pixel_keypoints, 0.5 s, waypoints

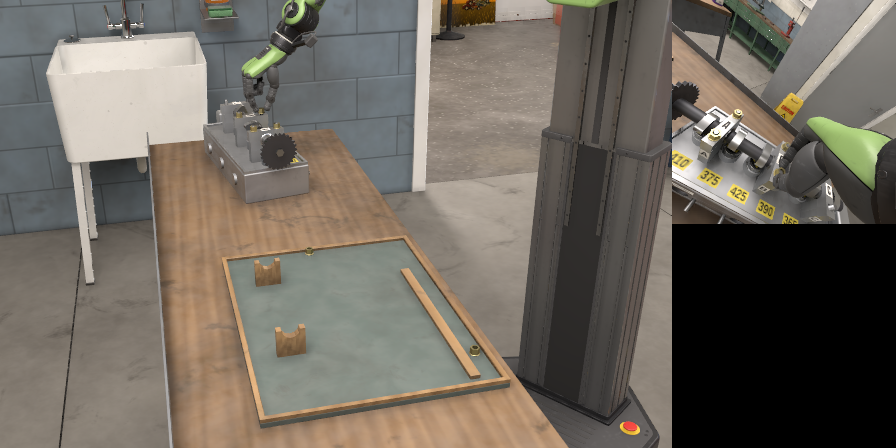R -173 -275 1845, 0 89 45, -94 16 -31, 2, tips 16 35 124, 15 61 126, 7 45 70, -11 42 62. Base. Camera 1562, -1 -90 -43

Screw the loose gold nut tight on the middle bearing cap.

R423247500429322500423323501t488501500i512497499m500500499r500500500 B500500500
